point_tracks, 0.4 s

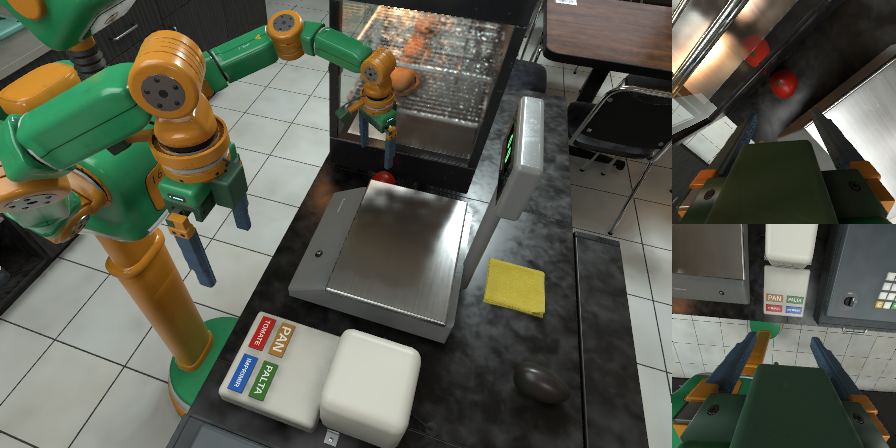R -135 29 499, -1 65 76, -32 72 -62, 80. L 95 -169 960, 6 57 82, 57 66 -50, 80. Camera 767, 1 -65 -76
0: (200.9, 174.2, 0.408)
1: (243.4, 217.6, 0.530)
2: (203.3, 279.4, 0.469)
10: (376.2, 111.1, 0.862)
11: (388.7, 163.8, 0.935)
12: (362.5, 139.7, 0.985)

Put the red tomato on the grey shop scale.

0: (201.5, 174.1, 0.408)
1: (243.7, 217.5, 0.531)
2: (203.7, 279.3, 0.469)
10: (380.6, 127.2, 0.910)
11: (396.4, 173.0, 0.988)
12: (366.0, 153.2, 1.032)
